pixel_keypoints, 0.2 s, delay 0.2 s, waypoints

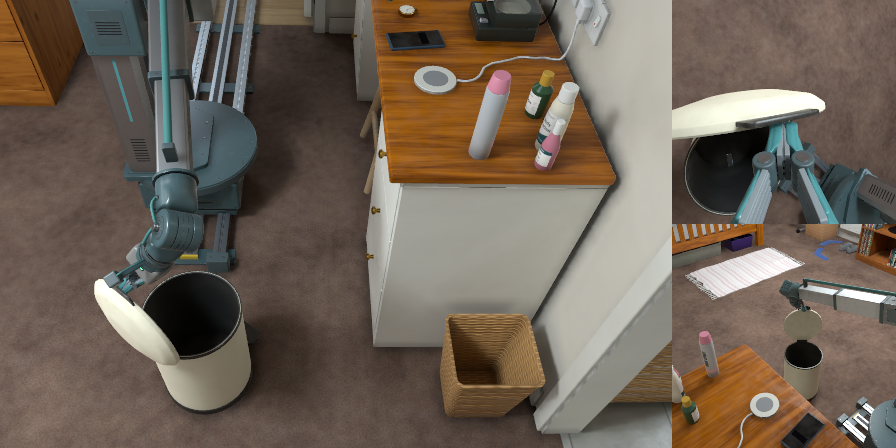R -416 122 1186, -60 48 63, -62 -78 0, 0. Camera 1624, 4 -63 -78

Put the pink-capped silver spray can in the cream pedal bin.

R330508473314569475295534475
